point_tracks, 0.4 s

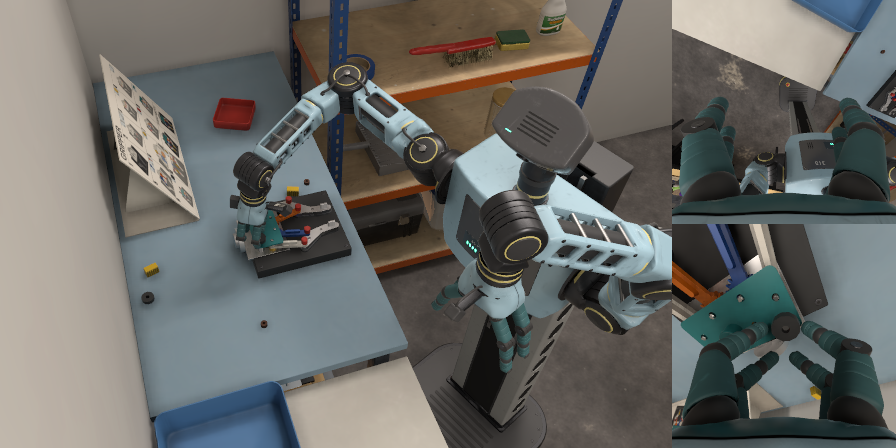R -202 25 1661, -11 63 77, -15 75 -64, 34, tips 18 -24 131, 19 26 131, -19 14 128, -19 -14 128. L 207 147 989, -2 65 76, -65 -59 48, 112, tips 19 66 131, 19 -66 131, -19 -66 131, -19 66 131. Base. Camera 1375, 2 -65 -76
0: (252.0, 200.8, 1.569)
1: (253.8, 225.1, 1.678)
2: (248.6, 242.1, 1.643)
3: (0.018, -0.024, 0.131)
4: (0.019, 0.026, 0.131)
5: (-0.019, 0.014, 0.128)
6: (-0.019, -0.014, 0.128)
10: (495.2, 275.7, 0.898)
11: (445.5, 295.7, 1.021)
12: (514.2, 356.1, 0.957)
13: (0.019, 0.066, 0.131)
14: (0.019, -0.066, 0.131)
15: (-0.019, -0.066, 0.131)
16: (-0.019, 0.066, 0.131)
base: (0.000, 0.000, 0.000)

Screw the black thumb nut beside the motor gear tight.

0: (252.9, 203.4, 1.564)
1: (245.1, 233.8, 1.660)
2: (262.0, 244.8, 1.639)
3: (0.019, -0.025, 0.131)
4: (0.019, 0.025, 0.130)
5: (-0.019, 0.025, 0.130)
6: (-0.019, -0.025, 0.131)
10: (495.3, 275.8, 0.898)
11: (445.6, 295.8, 1.021)
12: (514.3, 356.2, 0.957)
